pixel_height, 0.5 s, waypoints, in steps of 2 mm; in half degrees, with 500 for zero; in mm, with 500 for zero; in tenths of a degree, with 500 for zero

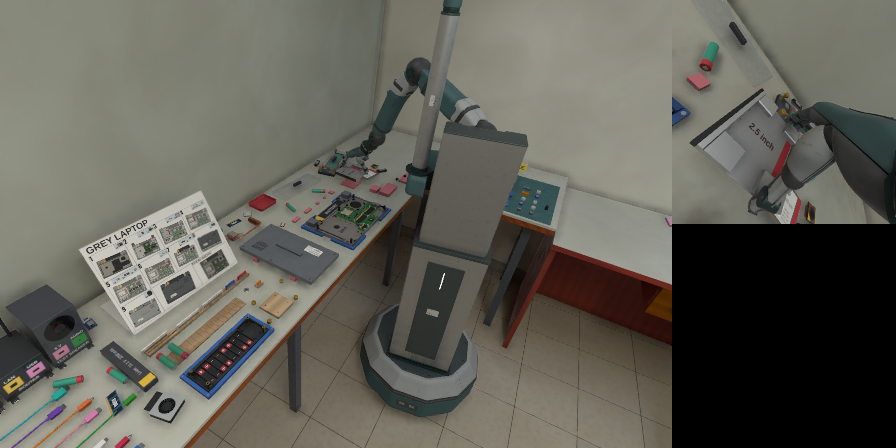R 140 856 1666, 12 98 18, -83 -1 56, 96, tips 16 -19 119, 21 112 121, 4 111 123. Base. Camera 1737, 3 58 81, 100 -5 0

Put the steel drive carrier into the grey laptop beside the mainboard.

R354164451499501500500t498515504i499484505m500491502 B500500500
